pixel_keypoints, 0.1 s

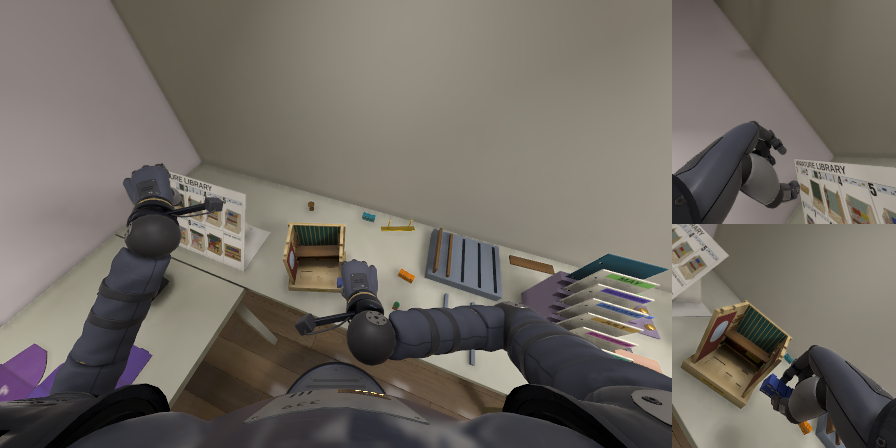R 30 145 556, -2 37 93, -3 -93 37, 7, tips 16 32 124, 15 62 125, 7 45 64, -10 42 58, -22 41 52. L -396 -90 542, -35 -5 93, 35 92 18, 28, tips 14 -18 124, 15 -76 126, 6 -44 74, -10 -40 66, -21 -39 60. Base. Head 0 52. Camera 723, 0 -61 -79

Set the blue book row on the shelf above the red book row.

R514574500510592502510579497t501506498i501494498m500500500r500499500l501499501 L316433500340455499332431501t500500500i500500500m500500500r500500500l500500500 B500500500
